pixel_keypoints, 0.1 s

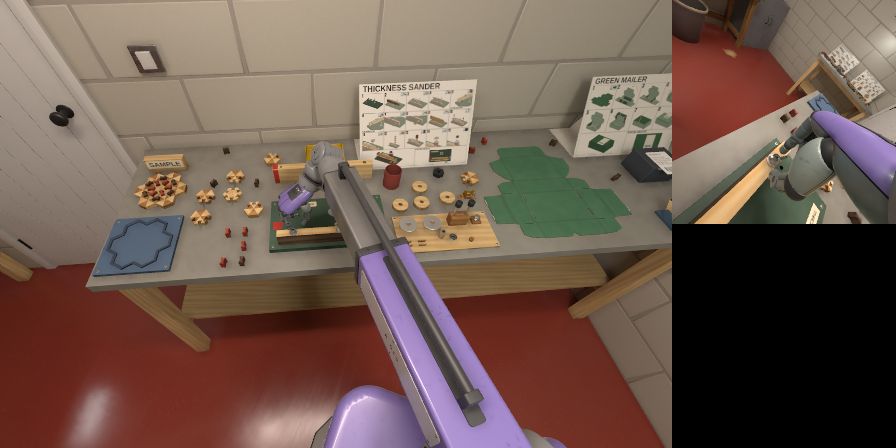R -117 0 908, 0 60 80, -91 34 -25, 10, tips 15 27 122, 15 68 123, 7 36 87, -9 31 78, -18 32 70. Base. Camera 829, 0 -60 -80

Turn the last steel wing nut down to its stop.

R450457517459494518452503510i500501500m500500500r500499499l500500500 B500500500
